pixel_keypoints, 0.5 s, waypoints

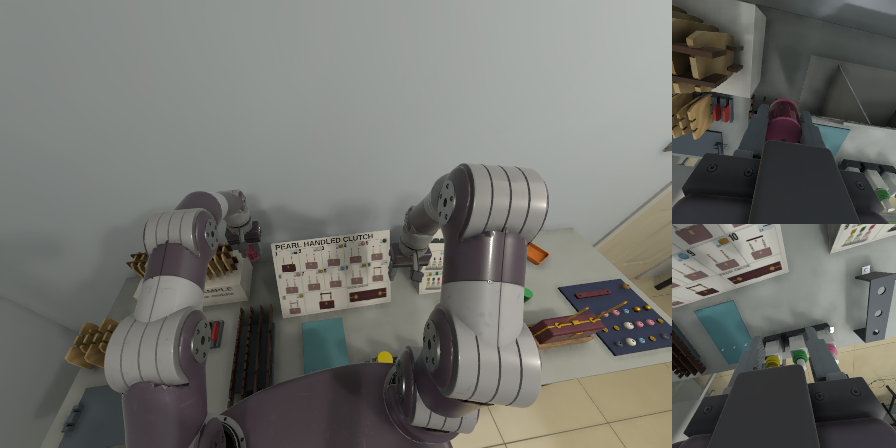R 192 146 713, 0 69 73, 100 -5 5, 54. L -284 94 826, 0 69 73, 99 -11 10, 39. Base. Camera 919, 0 -69 -73

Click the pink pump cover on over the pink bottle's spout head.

R574536500552574500577572500 L422522391439559402422562402
